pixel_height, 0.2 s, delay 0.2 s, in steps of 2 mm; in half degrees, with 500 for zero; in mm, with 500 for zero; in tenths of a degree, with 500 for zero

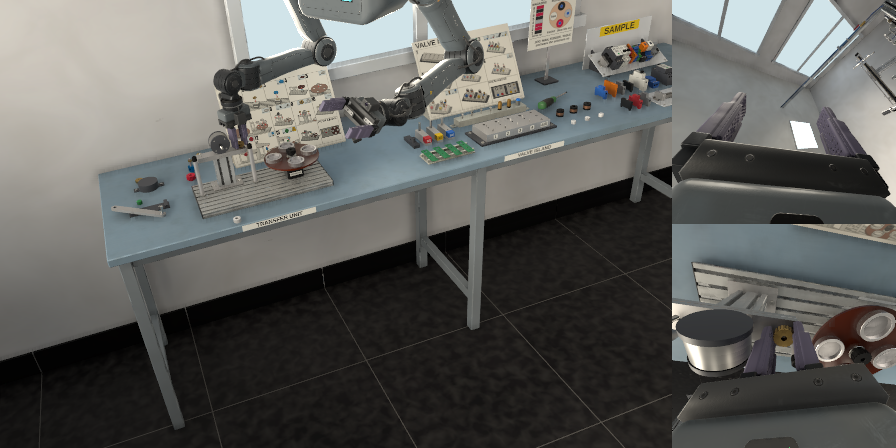R -394 893 1895, 0 100 0, 77 0 64, 26. L -50 629 1421, -67 -28 -69, 57 40 -71, 94. Base. Camera 1871, -5 55 84, 100 9 0

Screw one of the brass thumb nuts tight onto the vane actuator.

R239142489501597500474 L337118621 B500500500
